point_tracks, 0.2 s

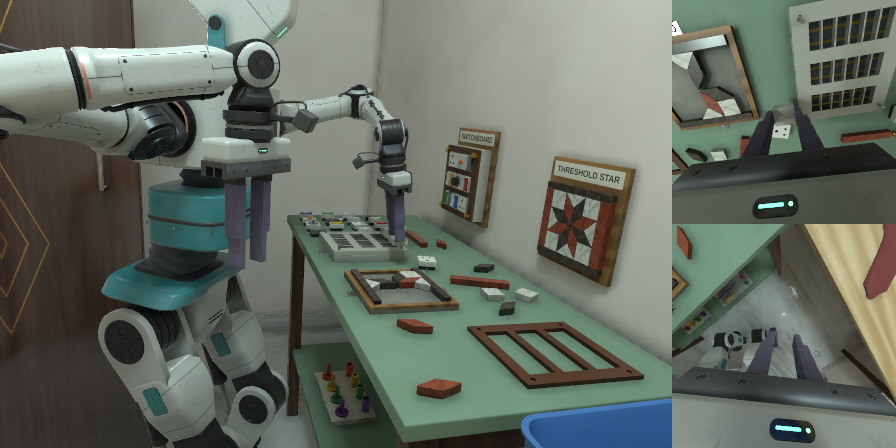R -126 46 653, -6 97 24, -52 17 -83, 33. L 157 25 1179, 10 95 28, -22 -26 94, 38. Base. Camera 392, 6 -97 -25
0: (247.9, 171.2, 0.624)
1: (258.9, 250.8, 0.675)
2: (233.4, 259.4, 0.631)
10: (392.8, 187.4, 1.145)
11: (392.0, 229.8, 1.206)
12: (399.7, 236.0, 1.151)
base: (0.000, 0.000, 0.000)

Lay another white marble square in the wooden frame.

0: (247.9, 171.1, 0.624)
1: (259.1, 250.6, 0.675)
2: (233.5, 259.3, 0.631)
10: (383.7, 190.4, 1.094)
11: (383.8, 235.2, 1.150)
12: (390.2, 240.7, 1.104)
